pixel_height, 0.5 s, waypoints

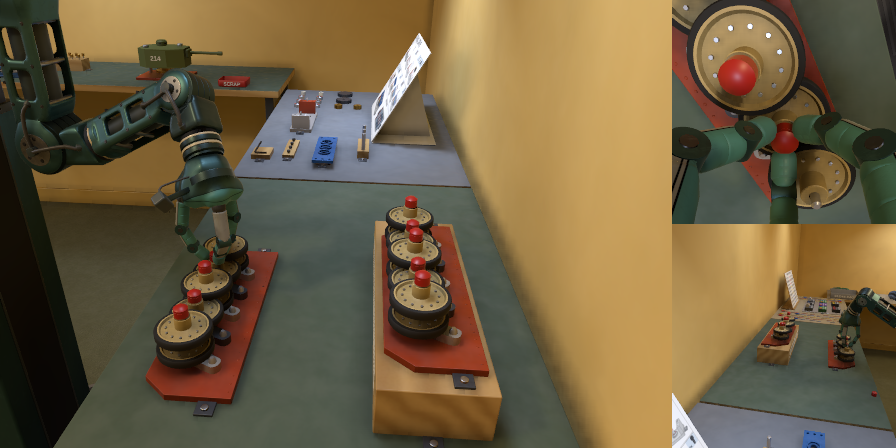R -183 419 715, 0 100 -1, -51 1 86, 15, tips 0 -15 152, 14 8 153, -14 8 153. Base. Camera 500, 1 46 89, 100 -2 0

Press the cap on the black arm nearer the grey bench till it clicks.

R214251080500500500511t500494500i506503499m494503499 B500500500
